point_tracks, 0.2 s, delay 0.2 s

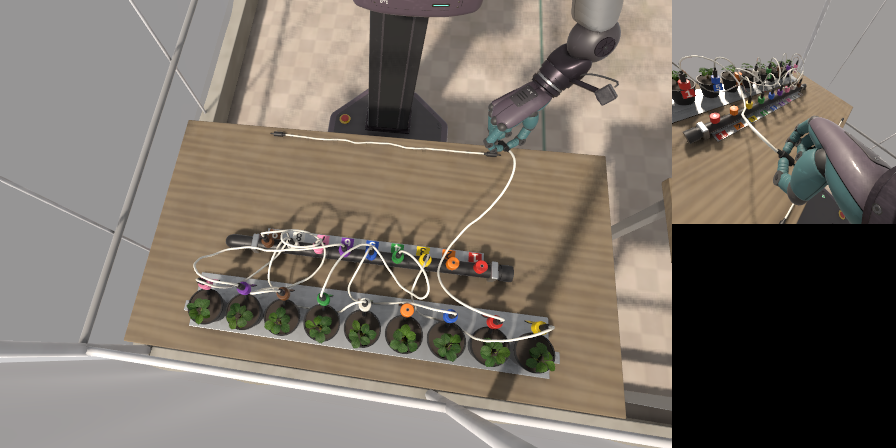R 346 -153 807, 7 60 80, -97 24 -10, 0, tips 18 36 105, 18 58 107, 6 45 62, -10 44 56, -22 42 51. Base. Camera 909, -7 -31 -95
0: (519.6, 100.0, 0.711)
1: (505.9, 148.2, 0.808)
2: (497.0, 150.3, 0.806)
3: (0.018, 0.036, 0.105)
4: (0.018, 0.058, 0.107)
5: (0.006, 0.045, 0.062)
6: (-0.010, 0.044, 0.056)
7: (-0.022, 0.042, 0.051)
base: (0.000, 0.000, 0.000)

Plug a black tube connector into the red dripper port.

0: (576.8, 109.0, 0.690)
1: (564.5, 167.9, 0.762)
2: (555.0, 169.5, 0.760)
3: (0.020, 0.049, 0.099)
4: (0.022, 0.045, 0.098)
5: (0.006, 0.045, 0.063)
6: (-0.010, 0.044, 0.055)
7: (-0.021, 0.042, 0.050)
